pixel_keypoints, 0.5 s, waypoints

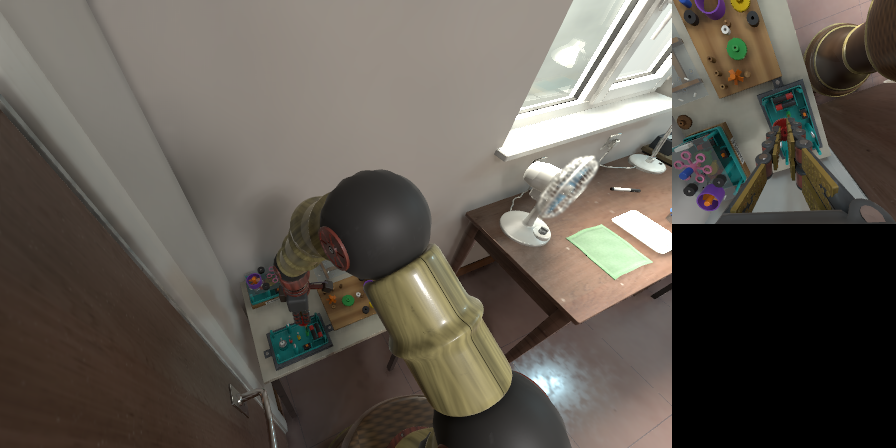R -100 277 881, 1 67 74, 11 74 -67, 9. Camera 977, 0 -67 -74

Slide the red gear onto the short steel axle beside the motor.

R446630502451652497452662505
